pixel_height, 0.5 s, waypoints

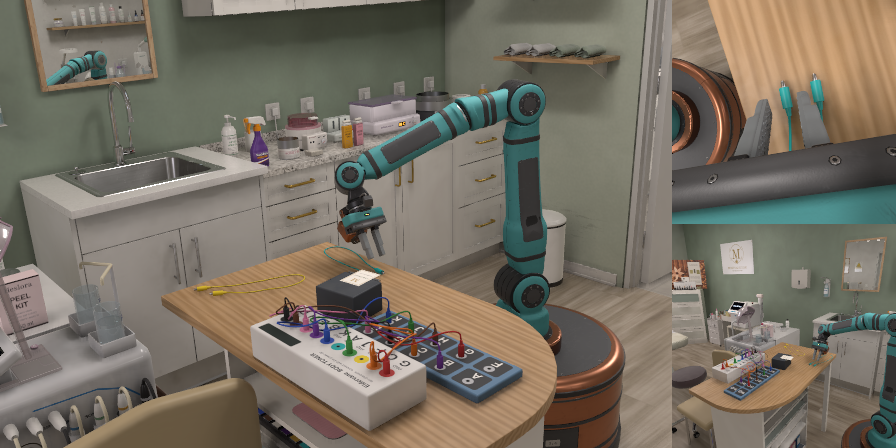R 71 684 1766, 27 86 -43, -85 0 -53, 28. Base. Camera 740, -2 32 95, 100 6 0

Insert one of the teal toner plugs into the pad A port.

R376266016491500494500 B500500500
